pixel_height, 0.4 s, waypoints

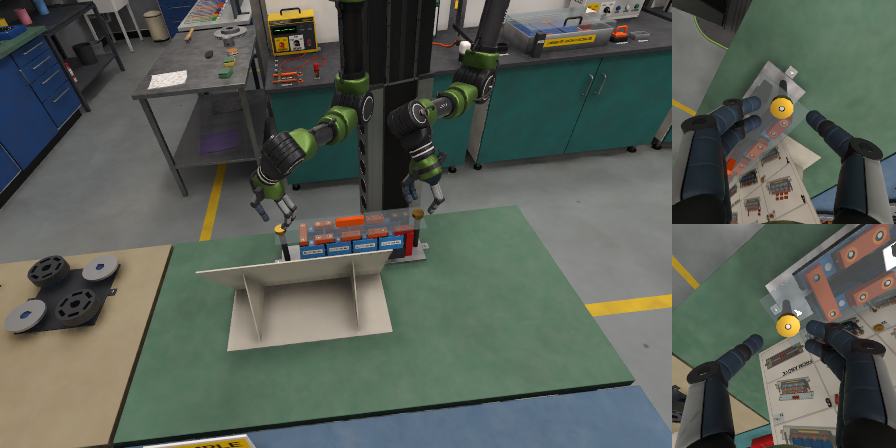R -215 680 751, 0 100 -1, 92 0 -39, 46, tips 0 -32 145, 12 32 146, -12 31 147. L 186 680 787, 0 100 1, 63 1 -78, 49, tips 0 34 145, 12 -33 146, -12 -33 146. Base. Camera 859, -5 69 73, 100 7 0

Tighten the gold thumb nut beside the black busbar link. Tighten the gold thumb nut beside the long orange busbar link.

R254199253500500500503t500499500i500501501m500502500 L438179253500500500501t500500500i500499500m500500500 B500500500
